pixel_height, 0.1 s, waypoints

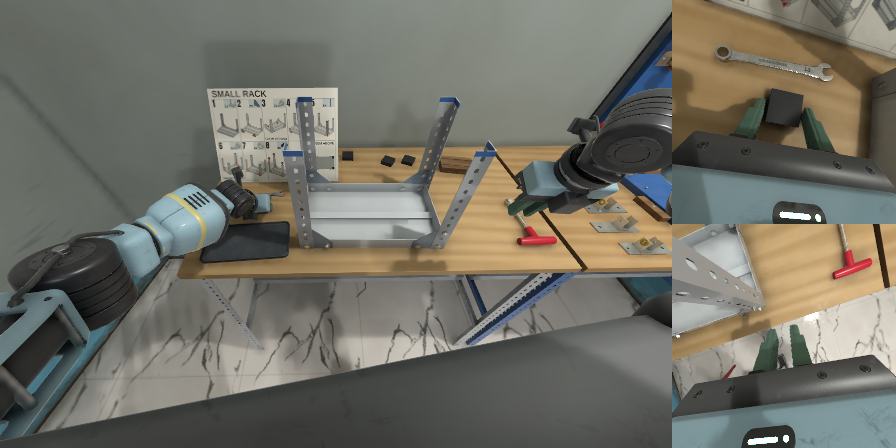R 358 340 337, 4 94 34, 100 0 -9, 18. L -242 560 563, 0 77 64, 100 -2 2, 52. Base. Head -10 49. Camera 576, 0 75 66, 100 0 0

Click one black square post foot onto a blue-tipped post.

R521208236500500499500 L259206017500500500482 B501500500 E499500
